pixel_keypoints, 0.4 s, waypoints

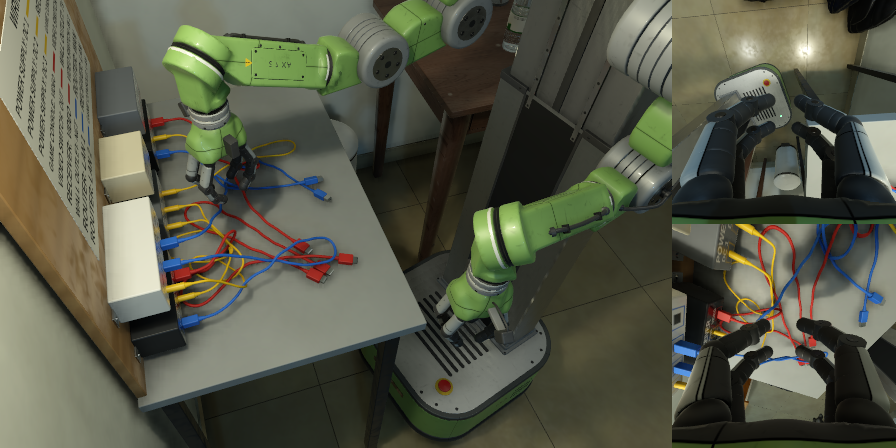R -191 -68 925, -1 62 78, 71 -54 44, 28, tips 18 -22 146, 18 22 146, -18 22 147, -18 -22 147. L 214 173 878, -1 62 78, -98 15 -13, 20, tips 18 18 147, 18 -18 147, -18 -18 147, -18 18 147. Base. Camera 841, 0 -63 -78

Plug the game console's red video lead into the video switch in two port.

R451436598447511589461491587t500499500i500501500m500502500r500499500 L645596500615657499641650500t500499500i500499501m500500500r500501500 B500500500
